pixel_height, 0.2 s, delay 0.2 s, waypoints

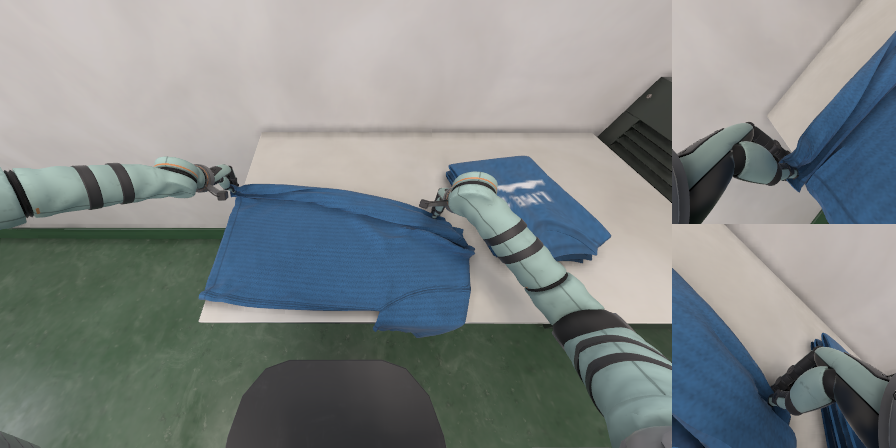R 283 502 394, 0 100 -1, 29 1 96, 0, tips 13 31 105, 18 41 105, 3 42 106. L -300 479 466, 2 98 17, -13 18 -98, 0, tips 13 -35 105, 19 -44 106, 3 -38 105. Base. Head 0 45. Camera 519, 0 82 58, 100 0 0

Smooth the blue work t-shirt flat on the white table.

R435207031500499500501t506544470i496471480m502484490 L233184049501500499500t507458470i495531481m502515490 B500500500 E500499
